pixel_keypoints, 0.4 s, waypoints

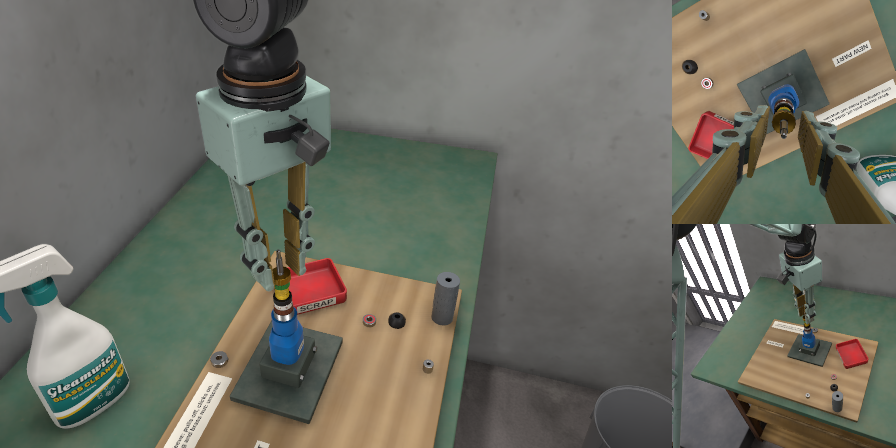R -74 50 707, 0 79 62, -79 38 -47, 36. Camera 727, 0 -78 -62

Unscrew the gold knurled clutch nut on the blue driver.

R436442500464556481421555520
